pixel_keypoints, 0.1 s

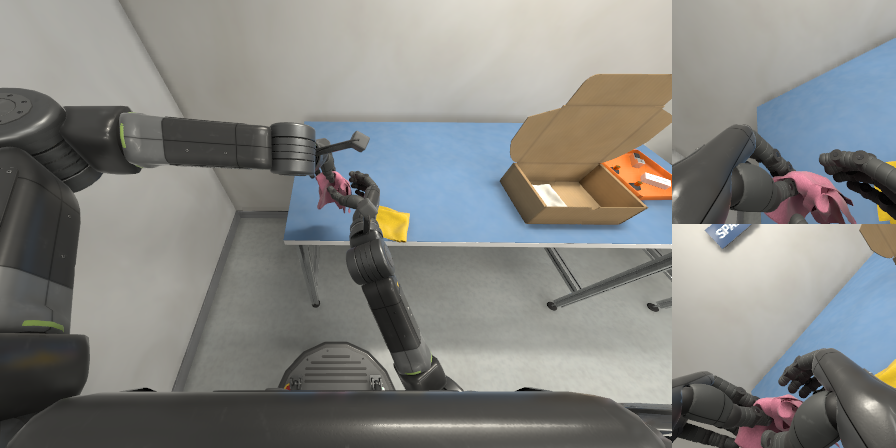R 17 -98 543, -63 -52 57, 77 -52 37, 53, tips 15 13 125, 21 82 126, 4 81 126, -13 82 121, -27 83 110. L -14 -119 556, 22 44 87, 5 89 -46, 0, tips 17 -40 125, 23 -53 127, 8 -51 126, -12 -47 122, -28 -48 109. Base. Head 0 52. Camera 1382, 0 -59 -81

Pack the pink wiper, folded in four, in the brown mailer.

R543474500495448502516429497t500505500i500497500m500497500r500497500l500499500 L479371500t504456473i495528486m496514493r500500500l500499500 B500500500
